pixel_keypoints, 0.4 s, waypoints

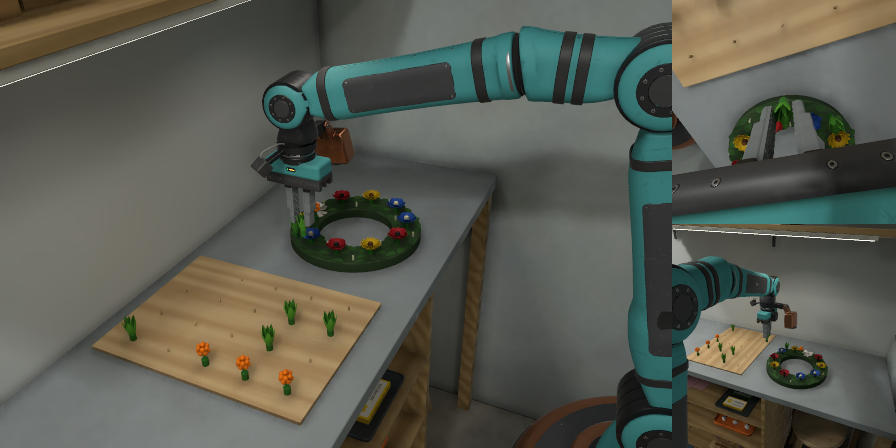R -62 -13 1148, 4 87 50, -87 -22 44, 20. Camera 692, -4 -86 -51

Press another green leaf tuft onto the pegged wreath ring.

R487388553494475555485472547
